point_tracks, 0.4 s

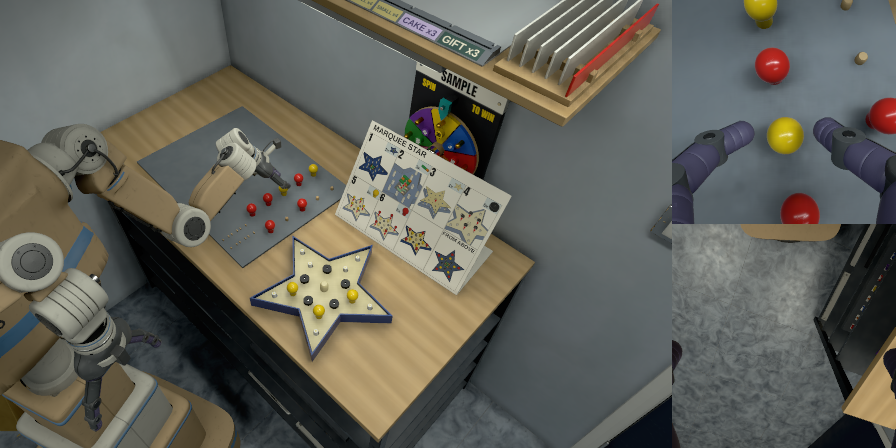R -334 248 819, -1 64 77, 41 -70 59, 126, tips 0 -74 146, 0 74 147. L -160 -131 1511, 44 30 85, 57 64 -52, 38, tips 0 27 146, 0 -27 147. Base. Camera 1158, 1 -64 -77
0: (100.3, 344.6, 0.727)
1: (94.6, 421.2, 0.776)
2: (153.9, 340.5, 0.862)
3: (0.000, -0.074, 0.146)
4: (0.000, 0.074, 0.147)
10: (257.7, 162.1, 1.409)
11: (285.8, 184.2, 1.496)
12: (275.6, 172.6, 1.526)
13: (0.000, 0.027, 0.146)
14: (0.000, -0.027, 0.147)
base: (0.000, 0.000, 0.000)

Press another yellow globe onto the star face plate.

0: (100.1, 344.7, 0.727)
1: (94.5, 421.4, 0.776)
2: (153.8, 340.6, 0.862)
10: (259.4, 166.1, 1.414)
11: (286.8, 186.3, 1.506)
12: (275.2, 175.6, 1.533)
